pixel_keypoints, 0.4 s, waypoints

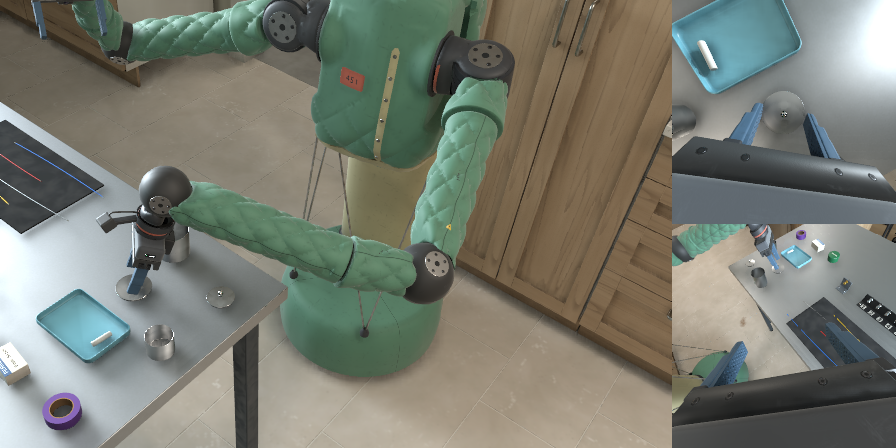R -549 -404 1537, 21 98 -7, -90 17 -41, 110. L -377 95 1370, -41 72 56, -21 -67 71, 58. Camera 1058, 7 -74 -67

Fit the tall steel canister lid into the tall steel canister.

R228136500271208500206214500 L314514507297570498298595516
